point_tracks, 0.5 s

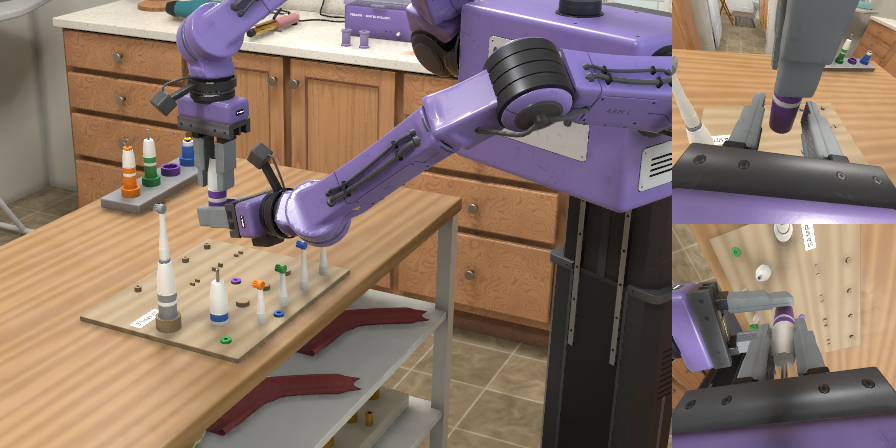R -174 -66 1579, 0 93 37, -84 -21 51, 25. L -171 -18 1598, -71 -2 70, 68 -26 68, 42. Base. Camera 742, 0 -93 -37
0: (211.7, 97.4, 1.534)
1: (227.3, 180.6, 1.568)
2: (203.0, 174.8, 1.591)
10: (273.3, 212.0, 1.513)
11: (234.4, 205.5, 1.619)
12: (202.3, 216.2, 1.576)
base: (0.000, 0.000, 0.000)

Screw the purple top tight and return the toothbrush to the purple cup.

0: (211.6, 87.8, 1.533)
1: (224.8, 170.7, 1.569)
2: (204.9, 166.2, 1.587)
10: (288.0, 216.9, 1.494)
11: (247.9, 210.2, 1.600)
12: (215.6, 221.2, 1.557)
